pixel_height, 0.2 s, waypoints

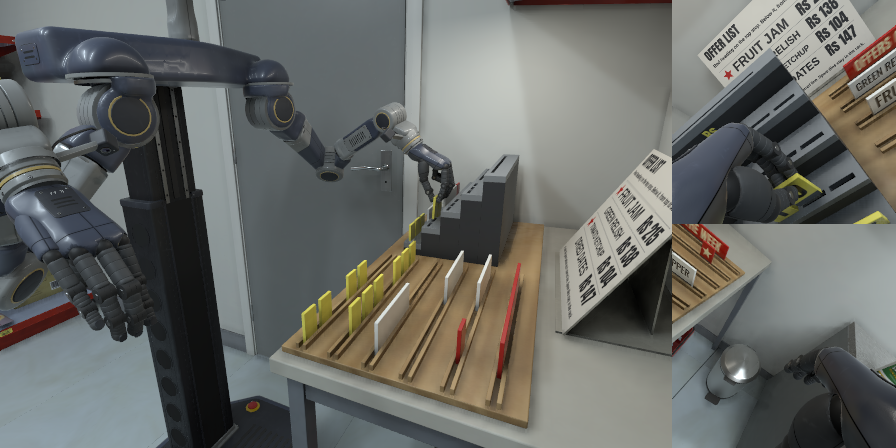R -258 203 383, 0 100 0, 88 0 -47, 96, tips 15 -12 123, 21 106 124, 4 106 125, -13 107 122, -28 104 102. L 247 231 969, 7 100 -4, -88 8 46, 2, tips 15 -40 124, 24 -56 125, 6 -56 125, -10 -43 56, -22 -42 51. Base. Camera 378, -1 29 96, 100 3 0

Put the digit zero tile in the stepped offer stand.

R107305176 L434197145497503497498t501488496i499506498m500506497r500500500l500500500 B500500500
